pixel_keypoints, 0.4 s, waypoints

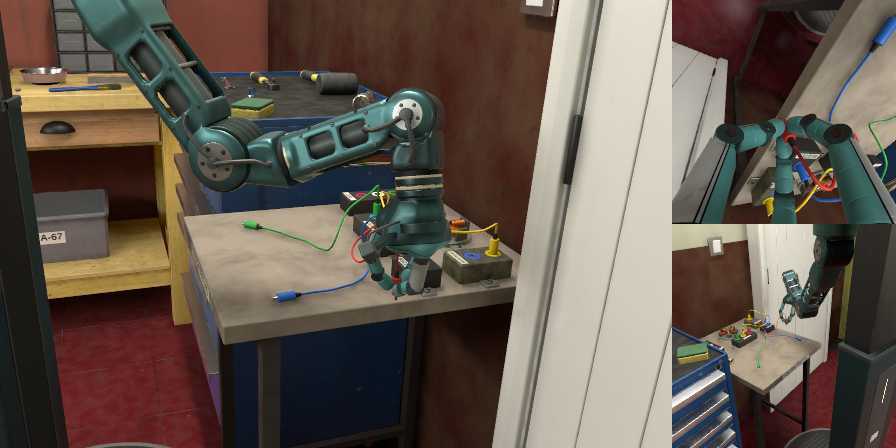R 86 84 900, -13 73 67, -27 -67 69, 6, tips 0 -8 150, 10 6 152, -13 7 152. Base. Camera 1246, 3 -93 -36

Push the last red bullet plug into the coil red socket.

R560412509561529502542493519t500525482i463481466m538479465 B500500500
